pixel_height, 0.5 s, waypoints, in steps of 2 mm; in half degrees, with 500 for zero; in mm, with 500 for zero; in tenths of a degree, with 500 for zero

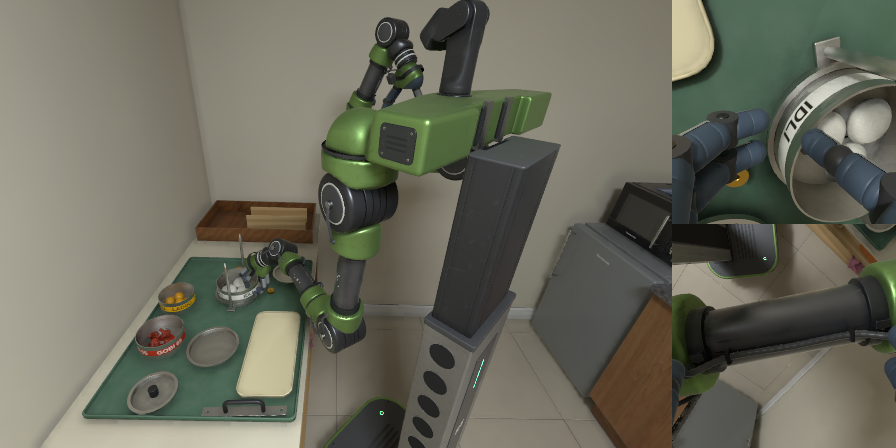R 208 183 1011, 0 100 0, -71 0 70, 126, tips 0 -75 146, 12 74 147, -12 74 147. L -281 782 936, -28 96 10, -91 -30 29, 21, tips 0 20 145, 12 -18 146, -12 -18 146. Base. Camera 1697, 2 48 88, 100 -3 0

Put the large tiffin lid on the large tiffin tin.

R402118757500500500500 L244305456501414487502t500501500i500498500m500499500 B500500500
